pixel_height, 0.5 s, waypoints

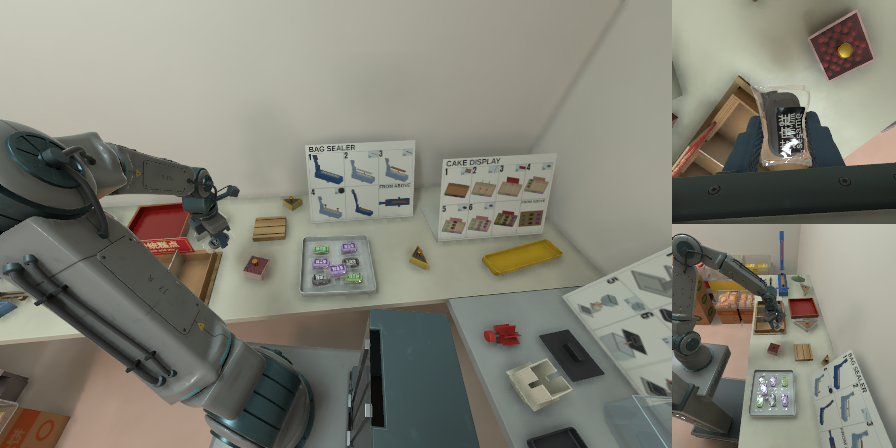R -350 565 484, -8 99 8, 77 11 -63, 38. Base. Head -86 46. Camera 724, 0 72 70, 100 0 0

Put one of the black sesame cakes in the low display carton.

R166244160508553505499 B500500500
